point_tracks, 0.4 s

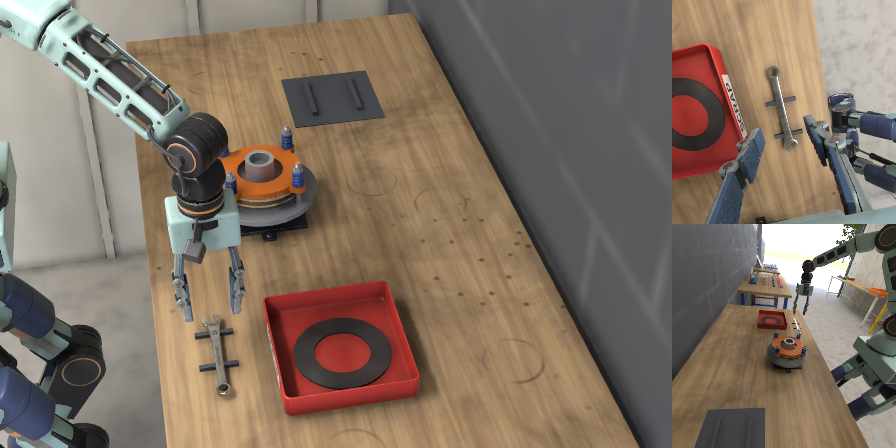R -182 115 1638, 0 78 63, -97 15 -18, 58. Base. Camera 1231, -1 -78 -63
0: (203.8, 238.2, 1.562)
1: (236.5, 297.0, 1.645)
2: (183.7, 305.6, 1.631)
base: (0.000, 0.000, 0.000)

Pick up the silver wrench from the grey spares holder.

0: (208.3, 266.7, 1.592)
1: (229.5, 325.0, 1.671)
2: (198.8, 329.6, 1.664)
